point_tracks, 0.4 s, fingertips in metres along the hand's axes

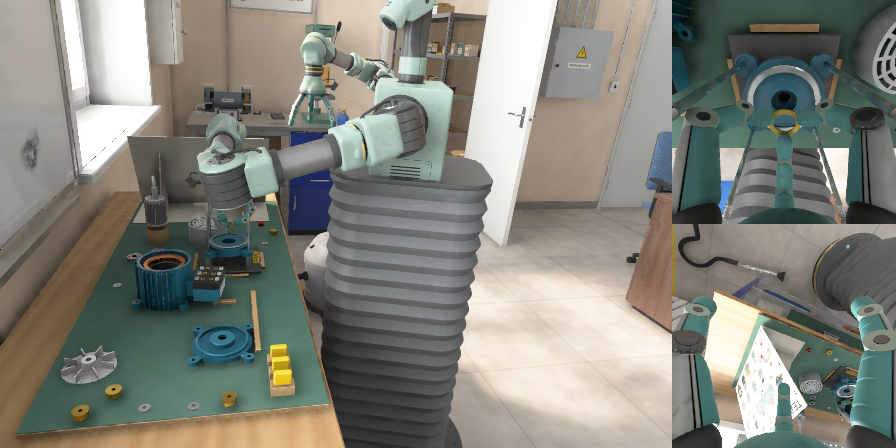R -84 -355 1628, -6 93 36, 11 36 -92, 142, tips 0 -82 147, 71 41 147, -71 41 147. L -277 3 1218, -6 93 36, -66 -30 68, 27, tips 0 22 132, 18 -10 132, -19 -10 132. Base. Camera 576, 6 -93 -36
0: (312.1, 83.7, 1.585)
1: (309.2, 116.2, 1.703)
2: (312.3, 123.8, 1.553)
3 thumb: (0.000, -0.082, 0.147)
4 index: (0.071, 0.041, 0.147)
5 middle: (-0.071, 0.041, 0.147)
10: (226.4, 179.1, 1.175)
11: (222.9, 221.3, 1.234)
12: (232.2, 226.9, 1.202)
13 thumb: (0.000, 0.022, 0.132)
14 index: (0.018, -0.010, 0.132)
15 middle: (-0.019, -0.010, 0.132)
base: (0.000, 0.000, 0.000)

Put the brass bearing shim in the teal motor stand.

0: (312.2, 83.7, 1.585)
1: (309.2, 116.2, 1.703)
2: (312.3, 123.8, 1.553)
10: (226.9, 192.1, 1.186)
11: (224.8, 234.2, 1.241)
12: (231.1, 238.2, 1.218)
13 thumb: (0.000, 0.020, 0.131)
14 index: (0.013, -0.008, 0.130)
15 middle: (-0.013, -0.008, 0.129)
